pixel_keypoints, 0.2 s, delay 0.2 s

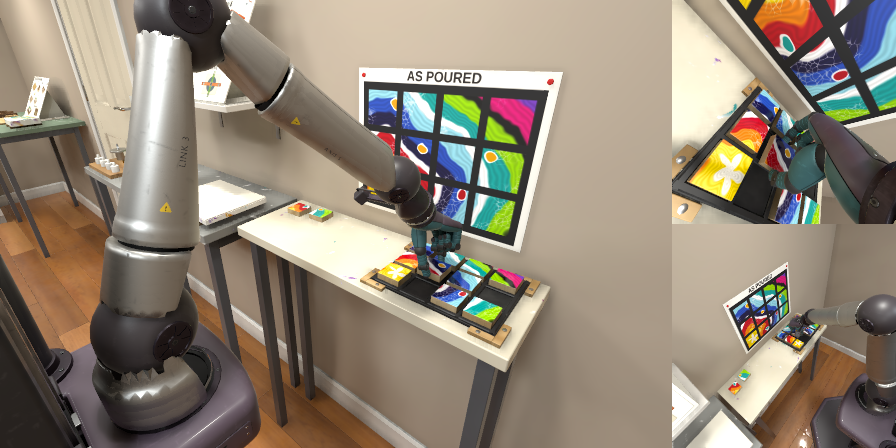R 198 82 720, 18 93 31, 67 -35 66, 29, tips 15 16 124, 15 76 125, 7 45 63, -10 43 55, -22 42 51. Base. Camera 437, -2 -89 -45

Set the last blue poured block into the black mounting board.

R591482506591571513600559499t500504499i500496500m500500500r500499500l501500501 B500500500
